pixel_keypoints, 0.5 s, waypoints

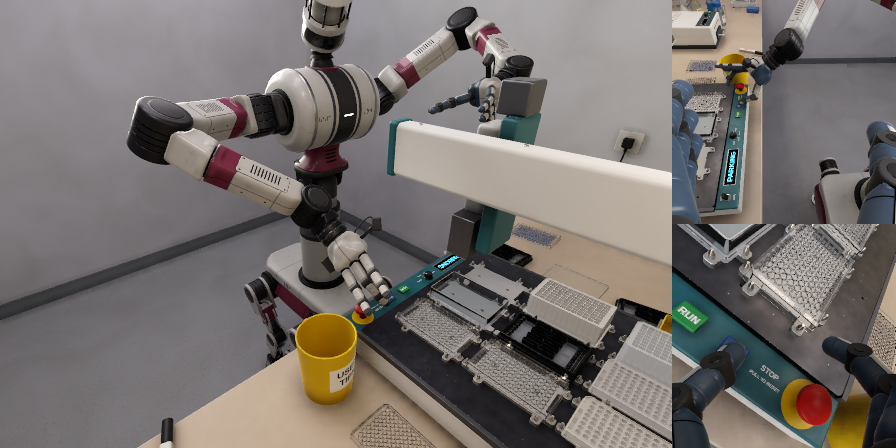R 96 141 719, 64 76 -13, -21 1 -98, 59, tips 0 -39 145, 23 100 131, 0 38 147, -23 97 134. L 302 -274 883, -77 55 -32, -56 -35 75, 126, tips 0 76 145, 23 -74 147, 0 -74 147, -23 -74 147. Camera 566, -1 -88 -47

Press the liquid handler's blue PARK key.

R508529495548590514544606472t500480498i500502498m500516500r500504497 L651302500
